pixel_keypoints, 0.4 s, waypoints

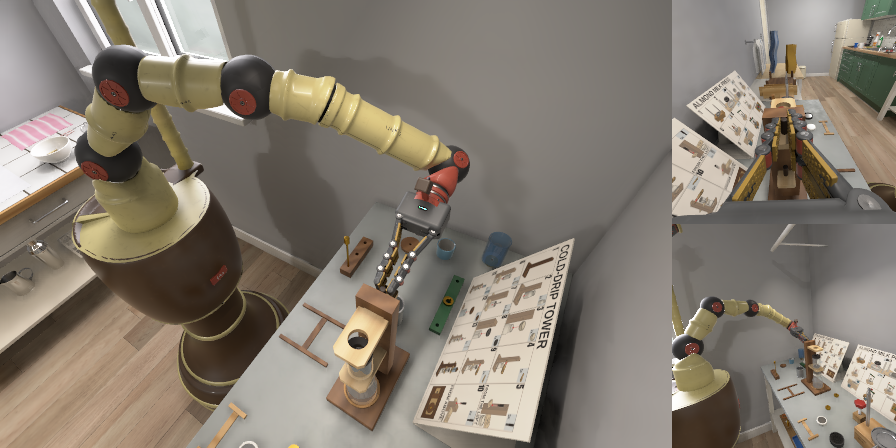R 93 104 607, -50 81 -31, -84 -36 42, 10. Base. Camera 838, -8 -67 -74

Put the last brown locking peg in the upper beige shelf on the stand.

R578504498562593493539577504 B500500500
